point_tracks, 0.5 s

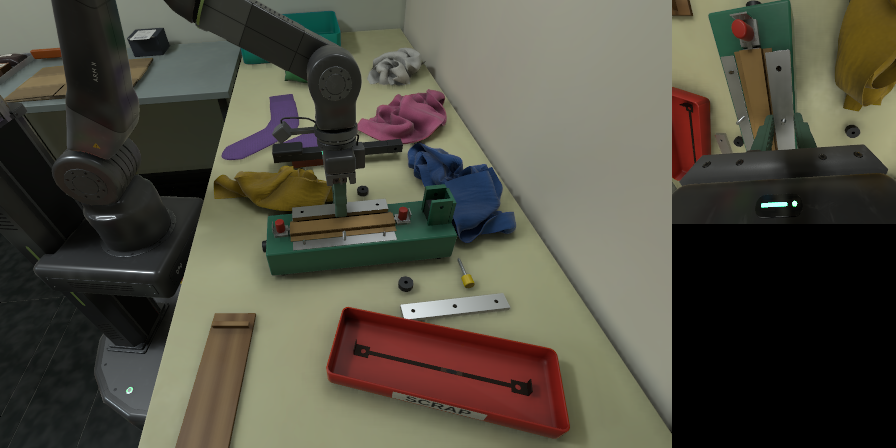R 7 -36 658, 5 80 60, -10 -59 80, 28. Base. Camera 529, -4 -71 -71
0: (335.6, 142.4, 0.586)
1: (340.2, 210.7, 0.639)
2: (337.3, 196.4, 0.677)
base: (0.000, 0.000, 0.000)

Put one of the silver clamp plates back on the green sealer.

0: (335.7, 144.8, 0.590)
1: (340.8, 215.0, 0.636)
2: (337.0, 196.2, 0.687)
